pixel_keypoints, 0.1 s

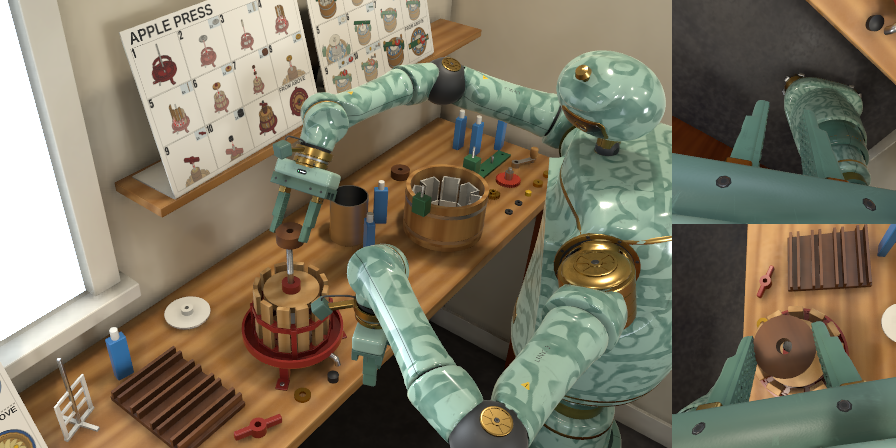R -82 12 1270, -30 95 4, -88 -29 38, 49. L 59 237 1159, -1 81 59, 26 -57 78, 28. Base. Camera 1057, 1 -81 -59

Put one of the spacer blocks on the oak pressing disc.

R472418501466521502438506499 L538635500 B500500500
